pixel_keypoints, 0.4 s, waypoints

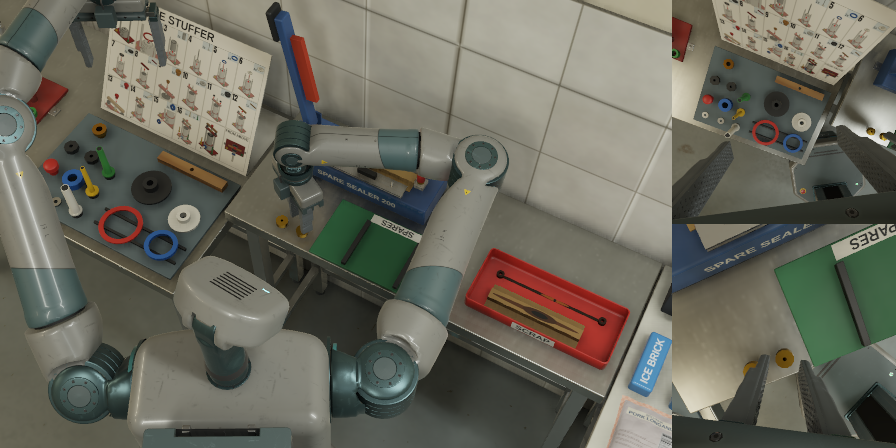R -73 -10 1864, 2 53 85, 49 73 -47, 36. L -397 -313 1691, 1 54 84, 100 -1 -1, 128. Base. Camera 2447, -2 -53 -85

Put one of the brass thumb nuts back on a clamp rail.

R462458517459491516472520516 L276182499329251500251253500 B500500500
